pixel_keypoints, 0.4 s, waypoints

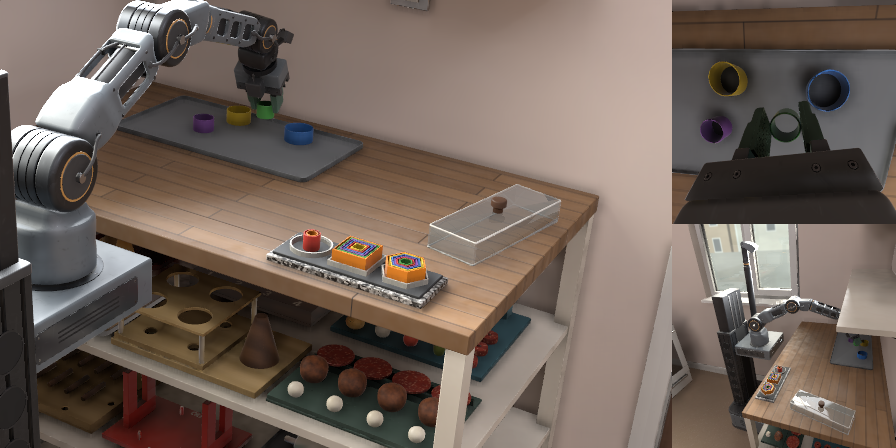R -142 -253 2276, 8 62 78, 95 19 -25, 36. Base. Camera 827, 7 -90 -42

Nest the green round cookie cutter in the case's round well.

R434274436430338438454345438 B500500500
